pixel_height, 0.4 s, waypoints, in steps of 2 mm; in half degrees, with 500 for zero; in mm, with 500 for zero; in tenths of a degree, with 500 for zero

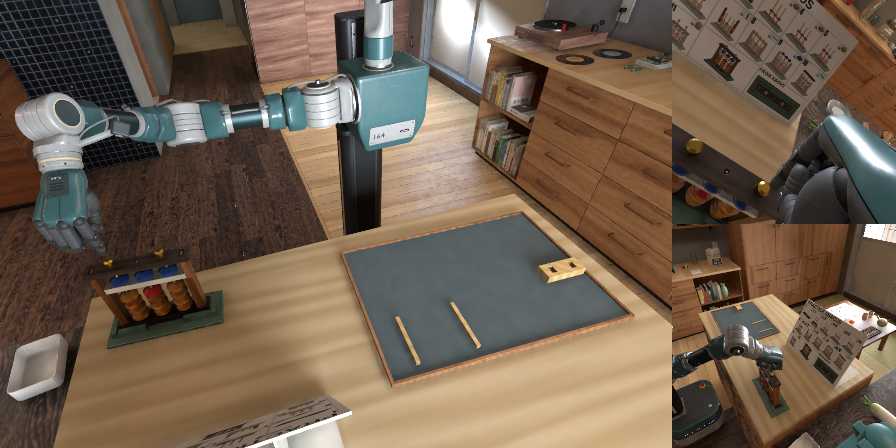R -439 423 477, 1 100 -2, 23 -2 -97, 0, tips 21 44 80, 17 48 125, 6 43 74, -10 40 67, -22 39 60. Base. Camera 1444, -4 64 77, 100 6 0

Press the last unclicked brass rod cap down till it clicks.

R098246511500500499530t496470541i502543503m499525542r500500500l500499500 B500500500
